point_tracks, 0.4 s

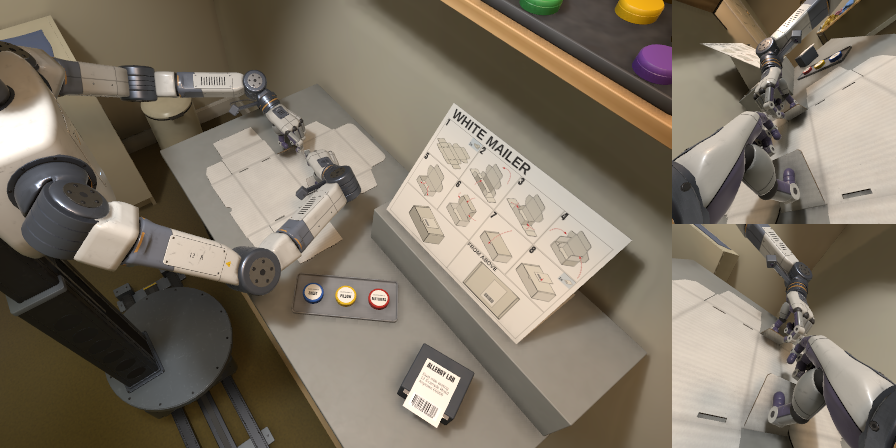R -66 -144 1255, -17 23 96, -37 -92 15, 30, tips 16 16 107, 16 78 108, 6 43 75, -10 41 66, -22 40 59. L -129 -222 1308, 27 75 60, -65 -31 69, 31, tips 16 -15 107, 16 -78 108, 6 -44 74, -10 -40 66, -22 -39 59. Base. Camera 997, 0 -57 -82
0: (317.8, 158.3, 1.140)
1: (315.6, 181.2, 1.251)
2: (309.4, 165.8, 1.259)
3: (0.016, 0.016, 0.107)
4: (0.016, 0.078, 0.108)
5: (0.006, 0.043, 0.075)
6: (-0.010, 0.041, 0.066)
7: (-0.022, 0.040, 0.059)
10: (278.8, 114.5, 1.236)
11: (287.8, 148.5, 1.326)
12: (297.6, 151.8, 1.291)
13: (0.016, -0.015, 0.107)
14: (0.016, -0.078, 0.108)
15: (0.006, -0.044, 0.074)
16: (-0.010, -0.040, 0.066)
17: (-0.022, -0.039, 0.059)
base: (0.000, 0.000, 0.000)

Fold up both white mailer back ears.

0: (314.8, 162.0, 1.151)
1: (314.0, 182.3, 1.266)
2: (310.1, 166.0, 1.272)
3: (0.017, 0.015, 0.107)
4: (0.016, 0.077, 0.108)
5: (0.006, 0.043, 0.074)
7: (-0.021, 0.040, 0.059)
10: (278.0, 119.8, 1.244)
11: (289.5, 153.0, 1.332)
12: (300.5, 154.5, 1.299)
17: (-0.021, -0.039, 0.059)
